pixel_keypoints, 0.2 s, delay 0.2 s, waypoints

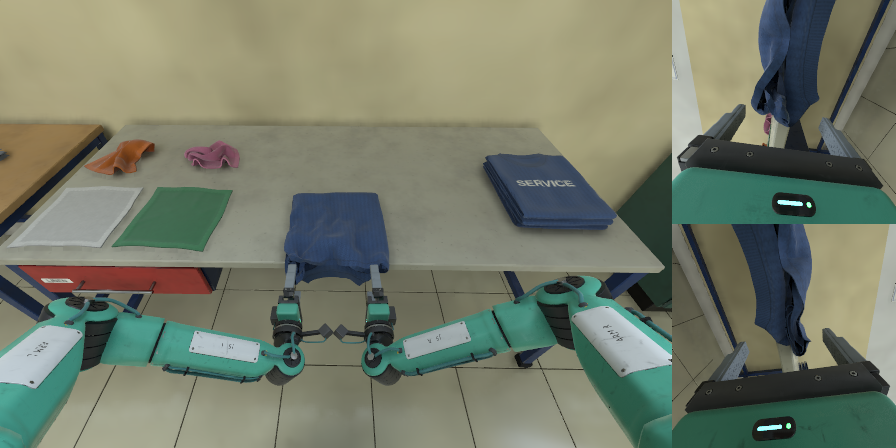R 97 158 795, -1 -69 72, -1 -72 -69, 110. L -110 157 794, 1 -69 72, 1 72 69, 110. Base. Head 0 46. Camera 1475, 0 -69 -72

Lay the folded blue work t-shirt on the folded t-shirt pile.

R538631531532592526535549529 L455629532461591528457547533 B500500500
